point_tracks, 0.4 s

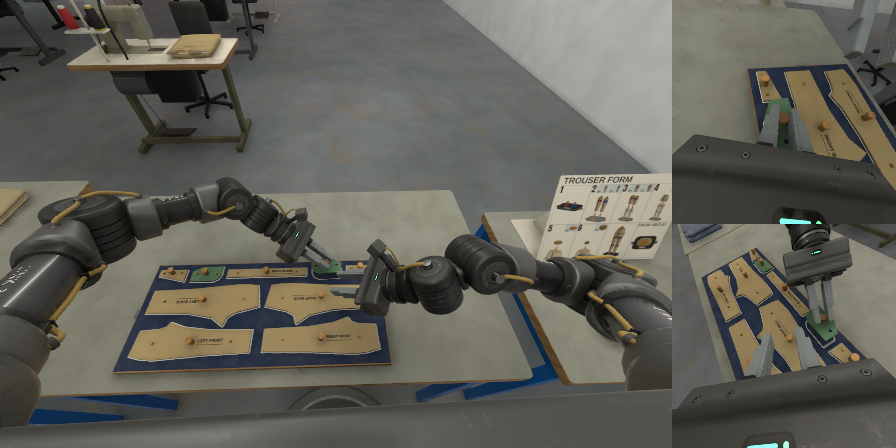R 9 129 564, -76 14 64, 36 -73 58, 31. L -26 98 678, 77 58 25, -36 73 -58, 14. Base. Camera 660, 0 -63 -78
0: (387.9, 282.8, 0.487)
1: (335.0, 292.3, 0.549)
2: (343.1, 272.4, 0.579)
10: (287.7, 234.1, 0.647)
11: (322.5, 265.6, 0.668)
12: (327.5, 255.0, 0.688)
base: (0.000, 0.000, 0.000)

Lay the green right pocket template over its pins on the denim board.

0: (387.8, 282.7, 0.487)
1: (335.0, 292.3, 0.549)
2: (343.1, 272.4, 0.579)
10: (289.0, 239.0, 0.663)
11: (323.8, 267.7, 0.688)
12: (326.7, 261.5, 0.700)
